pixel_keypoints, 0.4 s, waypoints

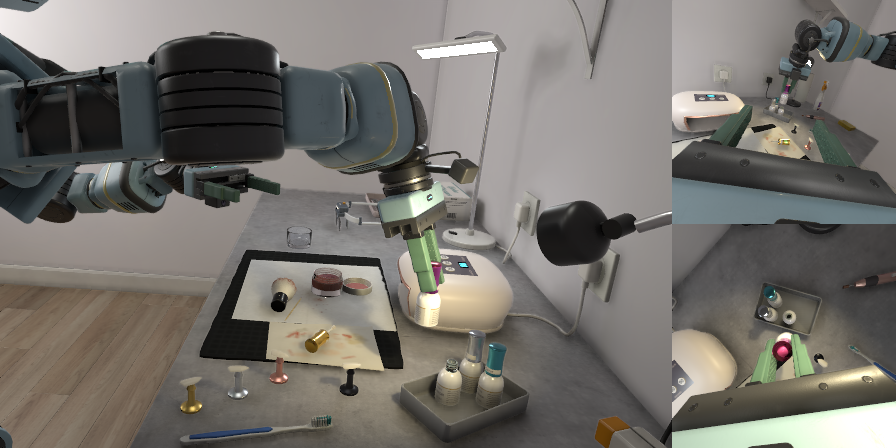R 126 72 713, 25 96 12, -49 23 -84, 21. L -140 -56 925, 79 23 -58, -61 17 -77, 85. Camera 433, 7 -95 -29

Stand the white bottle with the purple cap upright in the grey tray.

R608476405631621378623627404 L373432500
